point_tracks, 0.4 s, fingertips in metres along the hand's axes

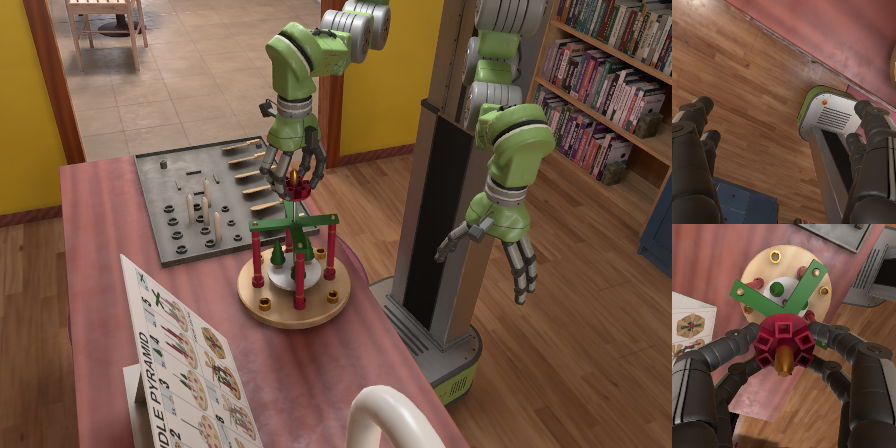R -78 -74 1089, -5 79 61, 71 -40 58, 41, tips 19 -28 146, 18 29 146, -18 29 146, -18 -29 146. L 246 77 973, -5 80 60, -76 -42 49, 126, tips 18 74 147, 18 -74 147, -18 -74 147, -18 74 147. Base. Camera 879, 4 -79 -61
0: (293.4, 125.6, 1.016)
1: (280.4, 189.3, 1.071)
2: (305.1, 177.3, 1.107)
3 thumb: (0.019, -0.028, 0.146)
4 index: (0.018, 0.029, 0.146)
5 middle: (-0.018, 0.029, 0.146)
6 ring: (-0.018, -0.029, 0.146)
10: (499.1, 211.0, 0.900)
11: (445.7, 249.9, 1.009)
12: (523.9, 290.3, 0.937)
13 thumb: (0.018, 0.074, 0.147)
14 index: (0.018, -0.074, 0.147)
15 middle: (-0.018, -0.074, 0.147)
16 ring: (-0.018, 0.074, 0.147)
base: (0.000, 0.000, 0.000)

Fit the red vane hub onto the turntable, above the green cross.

0: (293.5, 125.8, 1.019)
1: (284.2, 188.0, 1.078)
2: (302.5, 178.5, 1.106)
3 thumb: (0.019, 0.000, 0.135)
4 index: (0.018, -0.010, 0.128)
5 middle: (-0.018, -0.010, 0.129)
6 ring: (-0.018, 0.011, 0.128)
10: (499.0, 210.8, 0.900)
11: (445.7, 249.8, 1.009)
12: (523.9, 290.1, 0.937)
